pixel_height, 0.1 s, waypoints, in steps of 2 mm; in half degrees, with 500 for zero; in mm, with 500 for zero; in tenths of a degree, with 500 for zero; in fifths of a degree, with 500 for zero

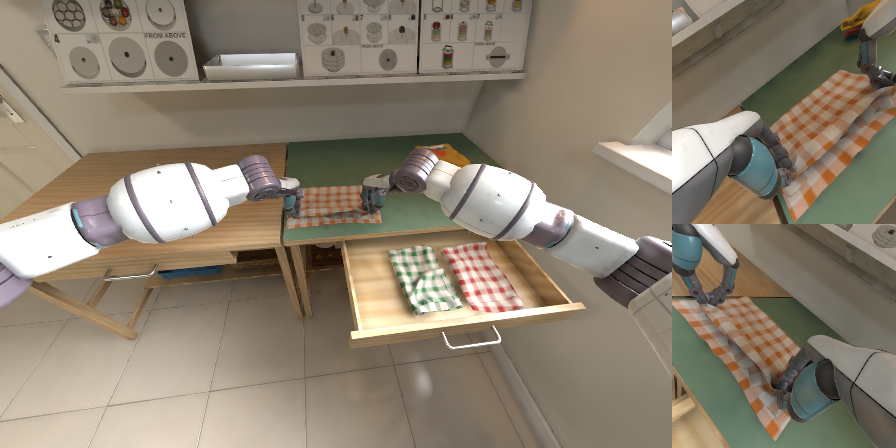R 121 519 577, -3 100 4, -44 -5 90, 0, tips 21 51 151, 30 71 153, 6 71 153. L -145 516 563, 2 100 5, -12 5 -99, 0, tips 21 -50 151, 30 -69 154, 6 -68 152. Base. Head -9 46. Camera 1323, 0 72 70, 100 0 0

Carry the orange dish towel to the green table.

R370208402500500499500t501500500i500498499m500501500 L292210403500501500500t501499500i500502499m500497501 B501500500 E499500
